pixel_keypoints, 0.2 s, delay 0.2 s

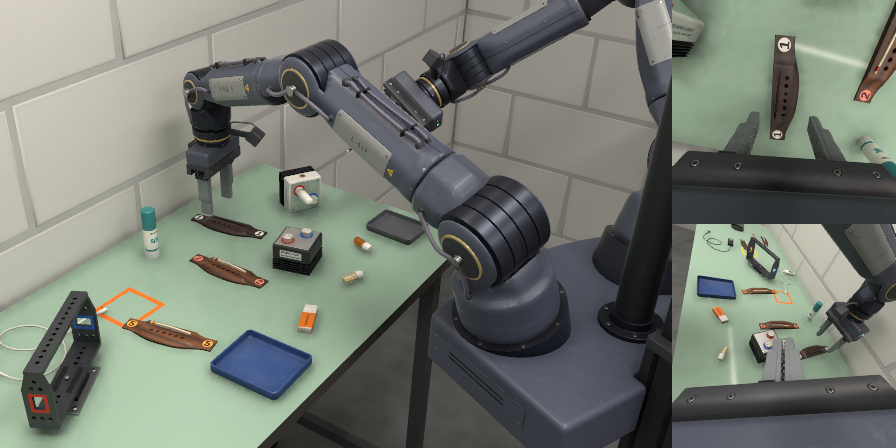R 57 -155 1373, -80 57 -18, -59 -73 35, 2. L -224 -46 1492, -1 86 51, -42 46 -78, 58. Base. Camera 788, 2 -86 -51

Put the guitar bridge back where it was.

R586310499535370500529361499 L377381503370481504392454503 B500500500
